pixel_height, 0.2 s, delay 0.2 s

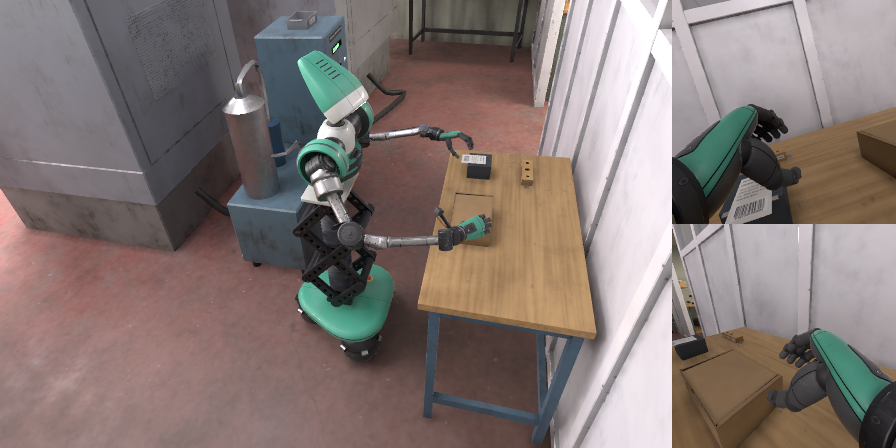R 421 1134 1344, 25 63 73, 91 -42 5, 50, tips 15 15 125, 21 79 126, 4 79 125, -12 80 122, -28 82 109. L 498 1138 1876, 46 63 -63, -71 68 17, 55, tips 15 -12 124, 21 -82 125, 4 -82 125, -12 -83 122, -27 -85 109. Base. Camera 1302, -6 63 78, 100 9 0

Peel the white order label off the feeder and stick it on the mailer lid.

R473223168500500500501t501500500i500500500m500499500r500500500l500500500 L458141168518483485501t500500500i500500500m500500500l500500500 B500500500
